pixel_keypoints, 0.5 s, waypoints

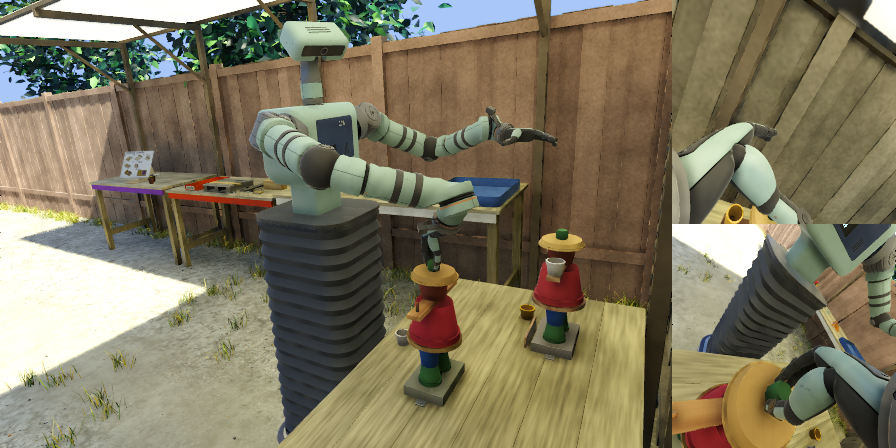R 228 95 1039, 8 96 28, -21 -26 94, 20, tips 13 22 104, 18 55 105, 3 56 105. L 545 -227 1237, -22 53 -82, -96 1 26, 81, tips 13 28 93, 18 -106 96, 3 -106 94. Base. Camera 728, -8 -96 -28

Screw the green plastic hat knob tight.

R594485500592561511598556490t502519493i499486495m501493498 L685356500t500500500i500498497m500500500 B500500500
